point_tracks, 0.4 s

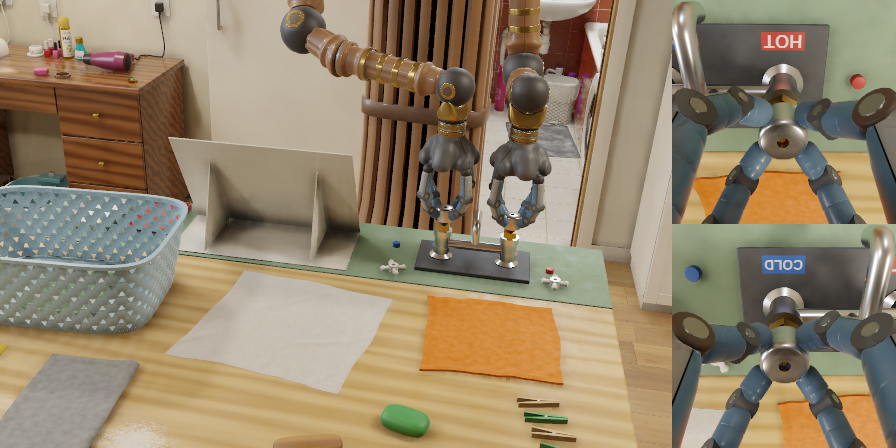R 246 -35 1821, -2 90 44, 54 38 -75, 34, tips 0 -26 178, 27 0 178, 0 27 178, -27 0 178. L 394 -18 1794, -2 90 44, 84 -22 50, 34, tips 0 25 178, 27 1 178, 0 -28 179, -27 -1 178. Base. Camera 899, 2 -90 -44
0: (448.2, 158.0, 1.768)
1: (436.4, 203.3, 1.841)
2: (451.7, 212.0, 1.801)
3: (0.000, -0.026, 0.178)
4: (0.027, 0.000, 0.178)
5: (0.000, 0.027, 0.178)
6: (-0.027, 0.000, 0.178)
10: (519.0, 165.1, 1.741)
11: (520.9, 212.5, 1.808)
12: (503.4, 217.8, 1.781)
13: (0.000, 0.025, 0.178)
14: (0.027, 0.001, 0.178)
15: (0.000, -0.028, 0.179)
16: (-0.027, -0.001, 0.178)
base: (0.000, 0.000, 0.000)

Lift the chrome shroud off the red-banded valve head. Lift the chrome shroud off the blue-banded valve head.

0: (430.9, 146.6, 1.761)
1: (421.6, 193.6, 1.829)
2: (432.5, 199.8, 1.800)
3: (0.000, -0.009, 0.169)
4: (0.002, 0.000, 0.165)
5: (0.000, 0.001, 0.164)
6: (-0.002, 0.000, 0.164)
10: (536.4, 155.5, 1.741)
11: (535.3, 203.9, 1.804)
12: (522.9, 207.6, 1.784)
13: (0.000, 0.009, 0.169)
14: (0.002, 0.000, 0.165)
15: (0.000, -0.001, 0.164)
16: (-0.003, 0.000, 0.165)
